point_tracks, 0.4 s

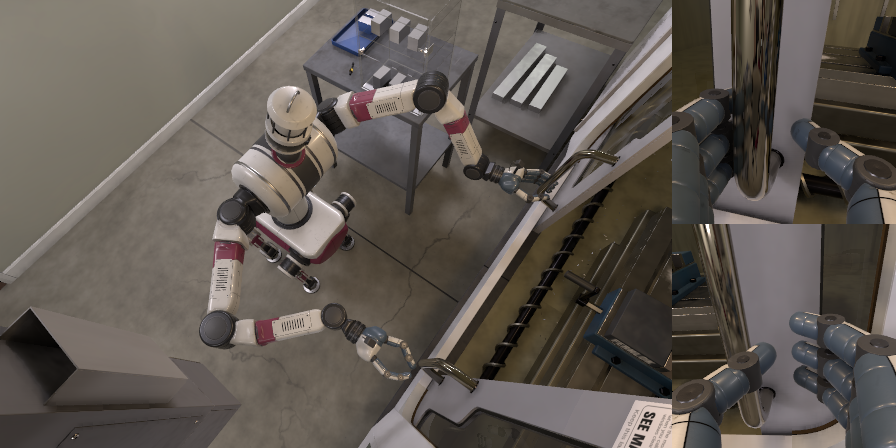R 186 379 976, 82 52 -25, -57 77 -28, 11, tips 0 -15 145, 23 13 146, 0 13 146, -23 13 146. L 684 -102 1217, 87 41 -28, -49 81 -31, 24, tips 0 14 144, 23 -29 149, 0 -28 149, -23 -26 149. Camera 2054, -13 -42 -90
0: (367.8, 340.4, 1.006)
1: (409.3, 362.7, 0.981)
2: (403.2, 373.0, 0.972)
3: (0.000, -0.015, 0.145)
4: (0.023, 0.013, 0.146)
5: (0.000, 0.013, 0.146)
6: (-0.023, 0.013, 0.146)
10: (508.1, 177.9, 1.250)
11: (542.6, 197.2, 1.210)
12: (546.9, 186.5, 1.223)
13: (0.000, 0.014, 0.144)
14: (0.023, -0.029, 0.149)
15: (0.000, -0.028, 0.149)
16: (-0.023, -0.026, 0.149)

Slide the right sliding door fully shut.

0: (367.5, 341.7, 1.006)
1: (408.0, 365.8, 0.979)
2: (404.0, 372.6, 0.974)
3: (0.000, -0.007, 0.145)
4: (0.023, 0.005, 0.147)
5: (0.000, 0.006, 0.147)
6: (-0.023, 0.006, 0.147)
10: (491.3, 200.8, 1.224)
11: (526.5, 219.9, 1.185)
12: (529.3, 213.8, 1.192)
13: (0.000, 0.008, 0.145)
14: (0.023, -0.023, 0.147)
15: (0.000, -0.021, 0.147)
16: (-0.023, -0.021, 0.147)
